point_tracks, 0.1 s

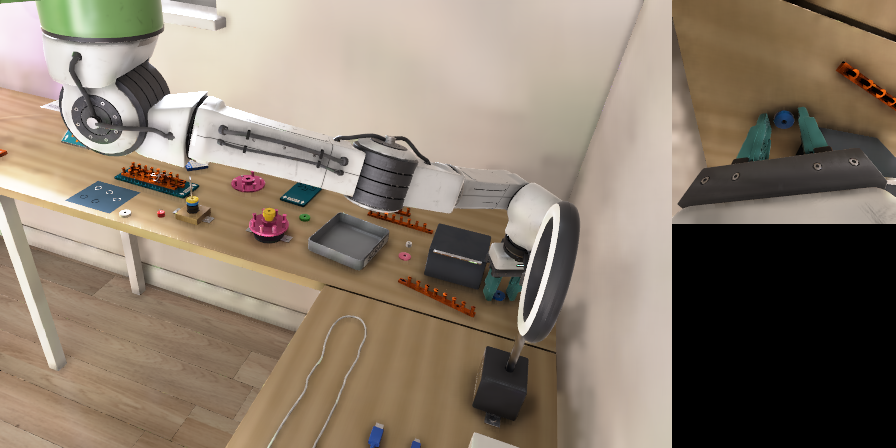R 343 142 1049, -8 74 66, -99 -1 -11, 40. Base. Camera 684, 7 -83 -55
0: (517.8, 250.5, 0.969)
1: (512.7, 291.1, 1.052)
2: (485.4, 291.2, 1.045)
base: (0.000, 0.000, 0.000)

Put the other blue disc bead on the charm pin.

0: (517.9, 250.4, 0.969)
1: (503.7, 291.0, 1.050)
2: (494.6, 291.1, 1.047)
